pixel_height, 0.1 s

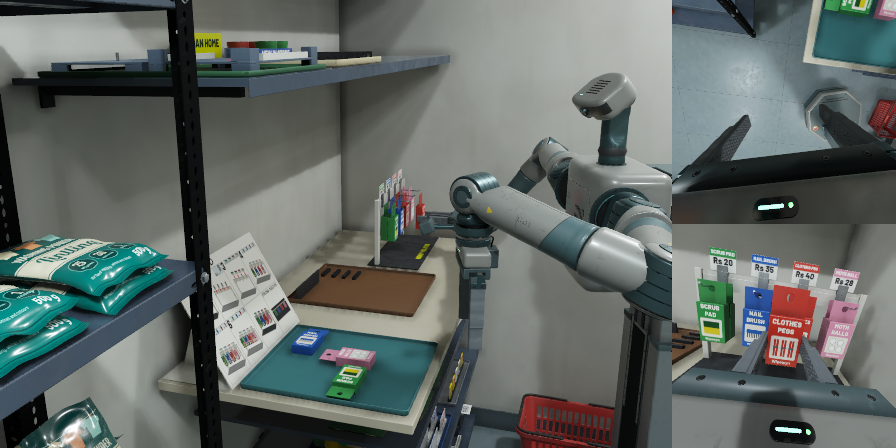R 320 645 2459, -95 0 31, 31 0 95, 57. L 245 520 1153, 0 100 0, 6 0 100, 128. Base. Camera 788, 0 26 96, 100 2 0

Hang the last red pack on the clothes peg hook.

R422213144500501500498 L469326268 B500500500
